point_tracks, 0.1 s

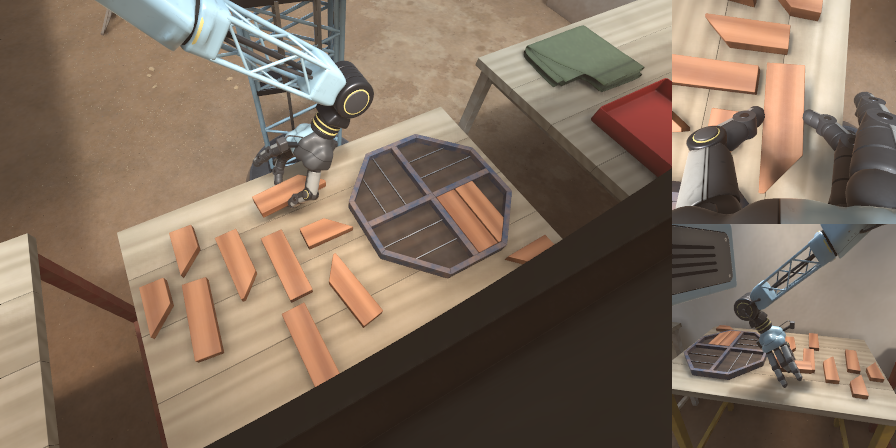R -119 -85 842, -51 64 57, -53 -76 38, 49, tips 0 -37 176, 30 99 175, 0 35 178, -30 99 175. Base. Camera 1586, 1 -48 -88
0: (309.1, 150.0, 0.773)
1: (293.0, 198.2, 0.829)
2: (279.4, 177.6, 0.855)
3: (0.000, -0.037, 0.176)
4: (0.030, 0.099, 0.175)
5: (0.000, 0.035, 0.178)
6: (-0.030, 0.099, 0.175)
base: (0.000, 0.000, 0.000)

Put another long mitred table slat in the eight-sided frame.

0: (318.7, 144.2, 0.781)
1: (304.6, 192.6, 0.836)
2: (290.6, 178.5, 0.854)
3: (0.000, -0.010, 0.167)
5: (0.000, -0.005, 0.162)
